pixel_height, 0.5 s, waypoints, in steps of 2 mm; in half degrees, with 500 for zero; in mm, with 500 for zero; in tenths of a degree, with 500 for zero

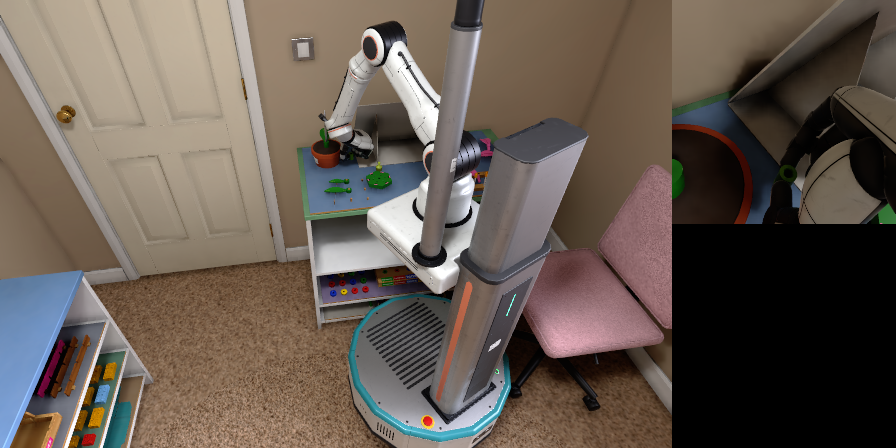R 30 969 1500, -18 95 24, 79 0 61, 4, tips 24 48 154, 25 83 157, 9 63 91, -14 59 81, -31 59 73. Base. Camera 1766, -2 67 74, 100 4 0

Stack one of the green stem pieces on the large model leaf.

R353146433500499501496t501504498i501496498m500501499r499502499l501500500 B500500500
